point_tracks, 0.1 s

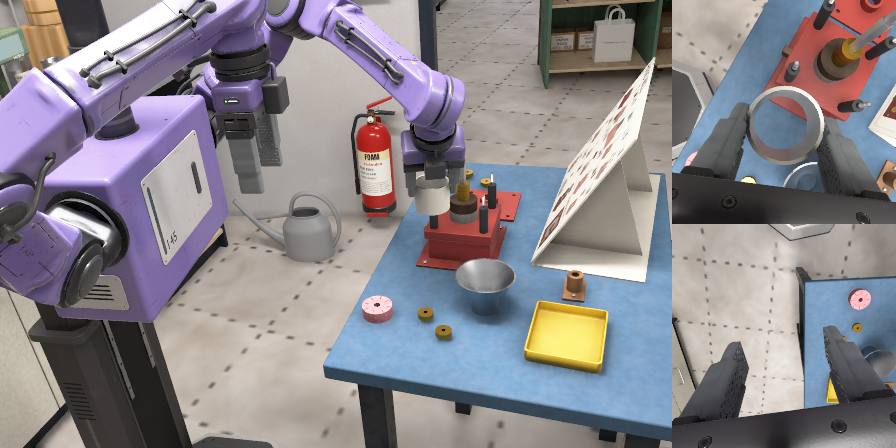R -93 -68 827, 11 86 49, 22 -51 83, 66. L 161 -66 1115, 11 52 85, 99 -8 -8, 59. Base. Camera 710, -11 -86 -50
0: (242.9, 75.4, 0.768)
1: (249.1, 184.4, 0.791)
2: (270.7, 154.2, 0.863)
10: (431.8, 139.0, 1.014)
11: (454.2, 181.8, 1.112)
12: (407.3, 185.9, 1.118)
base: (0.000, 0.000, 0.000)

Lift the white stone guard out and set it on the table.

0: (242.9, 75.4, 0.768)
1: (249.2, 184.4, 0.791)
2: (270.8, 154.2, 0.863)
10: (418.5, 182.6, 1.028)
11: (444.6, 223.5, 1.120)
12: (404.1, 223.2, 1.135)
